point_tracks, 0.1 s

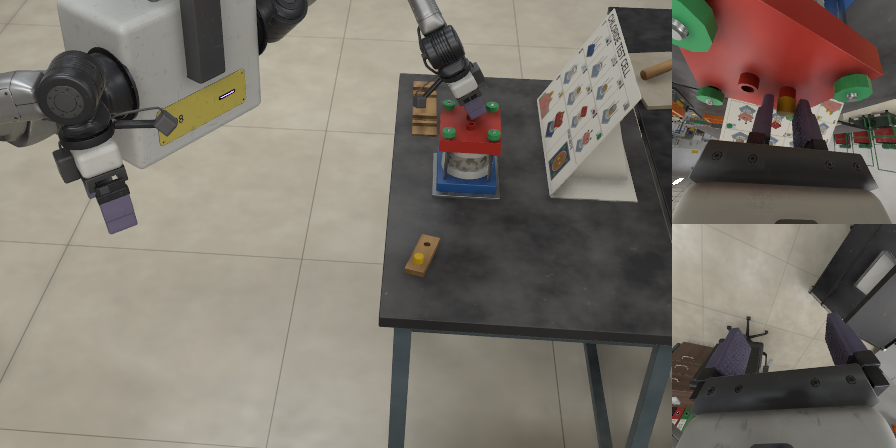R -302 -28 1308, 14 81 57, 45 46 -77, 94. L 304 -257 2149, 46 65 60, -17 -60 78, 26. Base. Camera 2088, 0 -79 -61
0: (83.3, 124.1, 1.239)
1: (97.8, 183.6, 1.351)
2: (121.0, 221.6, 1.264)
10: (451.9, 65.2, 2.077)
11: (470.3, 100.7, 2.167)
12: (476.3, 111.4, 2.131)
base: (0.000, 0.000, 0.000)

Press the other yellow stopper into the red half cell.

0: (83.3, 124.2, 1.239)
1: (97.9, 183.7, 1.351)
2: (121.0, 221.7, 1.264)
10: (451.6, 58.3, 2.062)
11: (469.6, 94.0, 2.155)
12: (476.0, 107.0, 2.111)
